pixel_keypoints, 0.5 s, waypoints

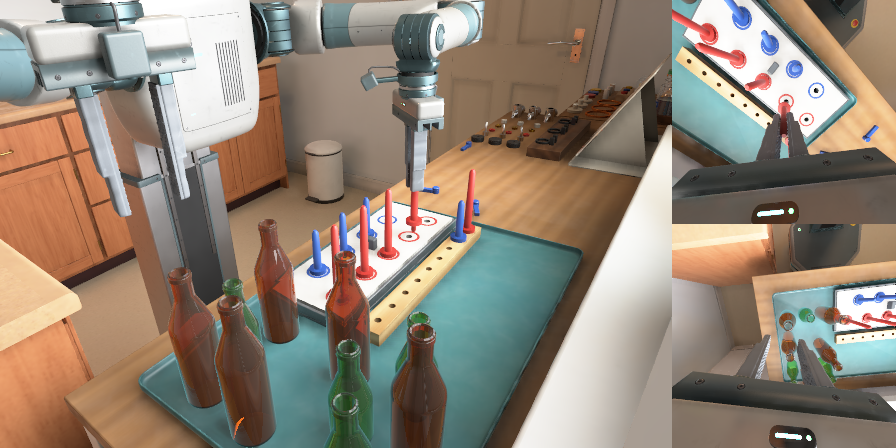R -193 -32 476, 4 88 47, 79 -32 53, 50. L 150 -79 873, 6 88 46, -22 -44 87, 12. Base. Camera 498, -5 -88 -47

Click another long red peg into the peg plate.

R285277499 L575349508571437503574443514 B500500500
